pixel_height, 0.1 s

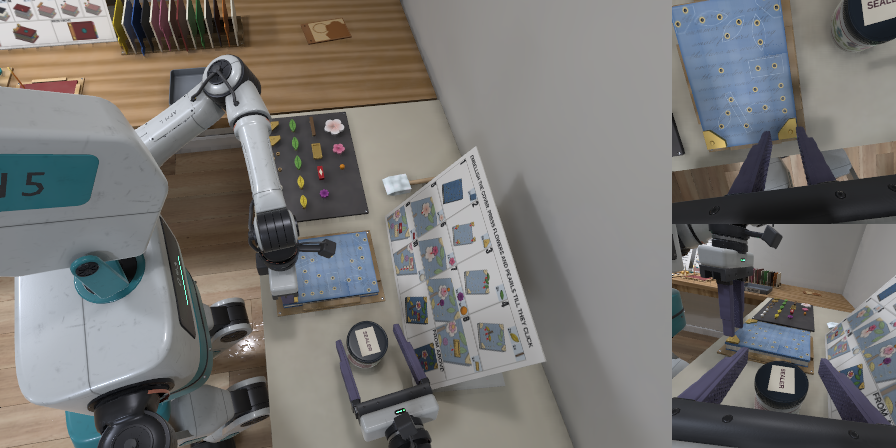R 90 802 200, -26 31 92, 96 0 28, 105. L -77 843 318, 0 100 0, 16 0 -99, 37. Base. Camera 898, 3 87 49, 100 -3 0

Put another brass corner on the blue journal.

R368339096500500500500 L284266063500500500506 B500500500
